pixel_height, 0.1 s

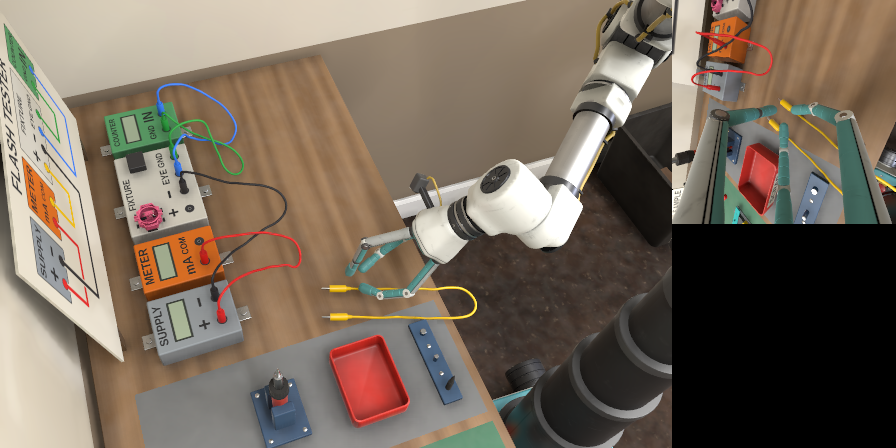R 84 925 511, -64 77 -1, 77 64 1, 25, tips 0 -19 200, 17 10 199, -16 9 200. Base. Camera 981, 4 84 55, 100 -5 0

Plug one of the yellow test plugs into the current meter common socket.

R359276049500500500501t500500500i500500500m500500500 B500500500
